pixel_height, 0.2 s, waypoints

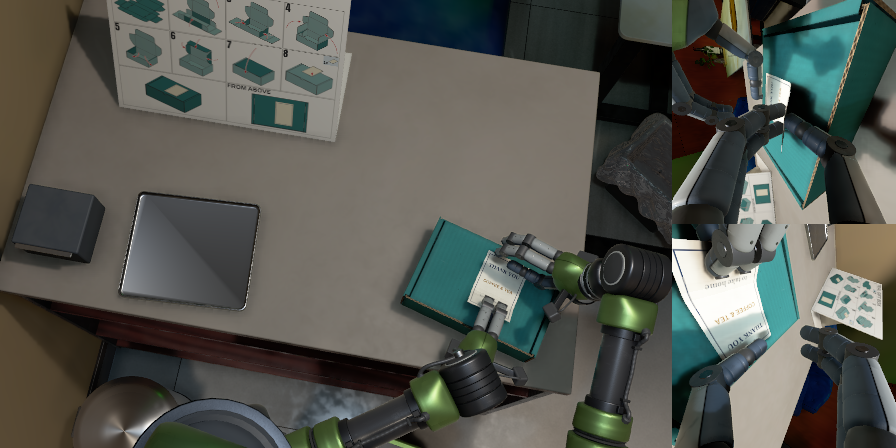R 295 1240 325, -72 55 43, -42 -83 35, 36, tips 0 -28 145, 12 26 146, -12 26 146. L 260 1263 241, 37 54 76, -24 84 -48, 0, tips 0 8 145, 12 -6 147, -12 -6 147. Base. Camera 1365, 0 96 29, 100 0 0

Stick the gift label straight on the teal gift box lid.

R508259111500500500501t500500500i500500500m500501500 L489309101500500500500t500494498i500505498m500505498 B500500500
